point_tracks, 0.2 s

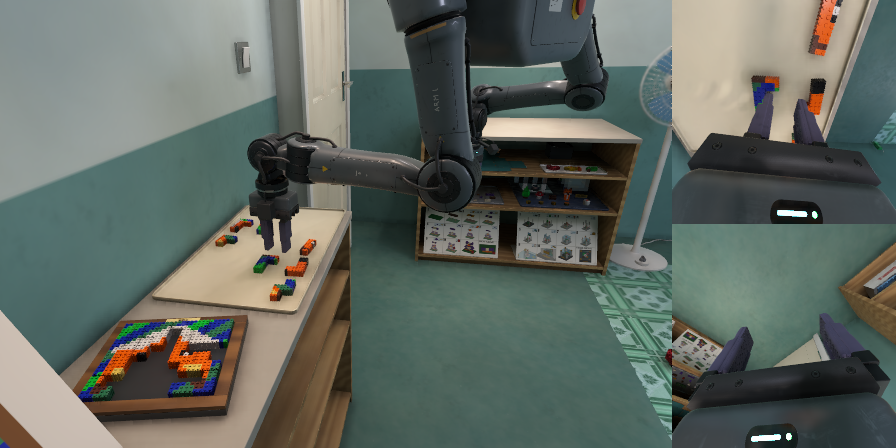R 430 -134 1391, 3 91 41, -72 30 -62, 94. L -131 45 941, 2 91 41, 94 11 -31, 31. Base. Camera 481, -2 -91 -40
0: (469.0, 146.6, 1.342)
1: (474.2, 178.4, 1.426)
2: (455.9, 186.6, 1.355)
10: (272.0, 192.7, 0.892)
11: (287.0, 244.8, 0.933)
12: (266.3, 241.9, 0.949)
base: (0.000, 0.000, 0.000)

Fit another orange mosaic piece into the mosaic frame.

0: (469.0, 146.6, 1.342)
1: (474.2, 178.5, 1.426)
2: (455.9, 186.7, 1.355)
10: (289.2, 186.2, 0.933)
11: (302.8, 236.3, 0.974)
12: (282.8, 233.6, 0.990)
